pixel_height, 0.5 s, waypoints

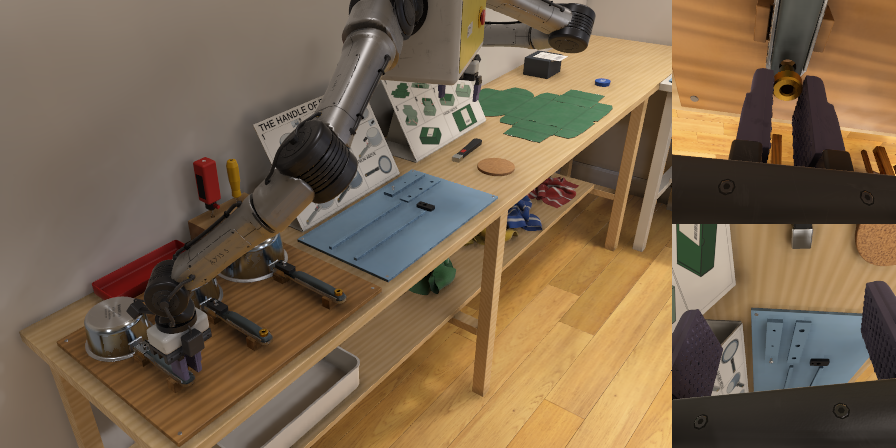R 341 683 1887, -6 99 -12, 91 0 -42, 94. L -305 803 873, 0 100 -1, 66 0 75, 17. Base. Camera 865, -2 51 86, 100 4 0

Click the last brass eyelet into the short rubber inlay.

R458094182 L186367058500500500483
